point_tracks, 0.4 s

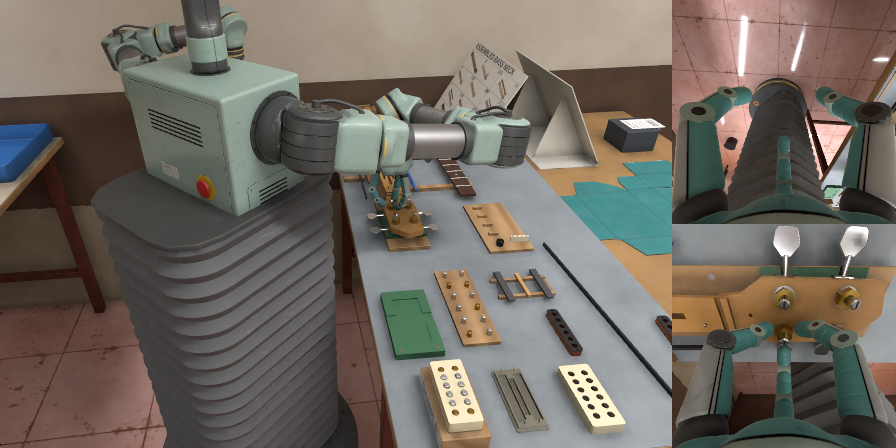R 139 -58 1272, 2 84 55, -42 51 -76, 29, tips 0 -22 147, 20 11 147, -19 11 146. L -272 -320 1458, 3 84 54, 76 -37 53, 80, tips 0 48 147, 42 -24 146, -41 -24 146. Base. Camera 709, -2 -84 -55
0: (392.5, 156.1, 1.206)
1: (393.8, 195.2, 1.290)
2: (387.3, 204.5, 1.253)
3: (0.000, -0.022, 0.147)
4: (0.020, 0.011, 0.147)
5: (-0.019, 0.011, 0.146)
10: (234.1, 68.9, 1.393)
11: (254.8, 106.7, 1.484)
12: (224.5, 115.6, 1.431)
13: (0.000, 0.048, 0.147)
14: (0.042, -0.024, 0.146)
15: (-0.041, -0.024, 0.146)
base: (0.000, 0.000, 0.000)

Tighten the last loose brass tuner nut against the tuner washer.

0: (392.4, 154.7, 1.205)
1: (390.8, 193.8, 1.290)
2: (390.2, 203.5, 1.250)
3: (0.000, -0.023, 0.146)
4: (0.019, 0.011, 0.147)
5: (-0.020, 0.011, 0.146)
10: (234.1, 68.9, 1.393)
11: (254.7, 106.7, 1.484)
12: (224.5, 115.6, 1.431)
15: (-0.042, -0.024, 0.146)
